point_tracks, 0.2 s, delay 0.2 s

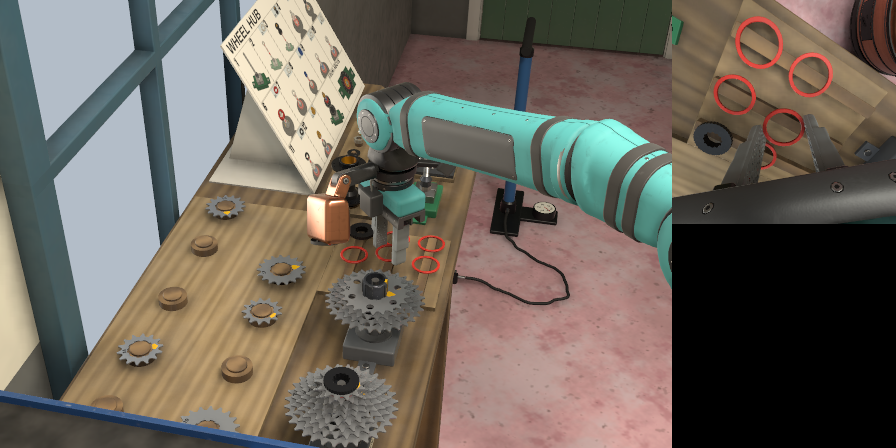R 81 35 1458, 0 82 57, 50 49 -71, 42. Base. Camera 896, 0 -82 -57
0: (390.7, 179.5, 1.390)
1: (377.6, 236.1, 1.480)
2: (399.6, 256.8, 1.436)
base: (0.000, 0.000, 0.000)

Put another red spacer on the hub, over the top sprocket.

0: (387.4, 164.7, 1.307)
1: (379.5, 226.8, 1.395)
2: (389.7, 246.2, 1.356)
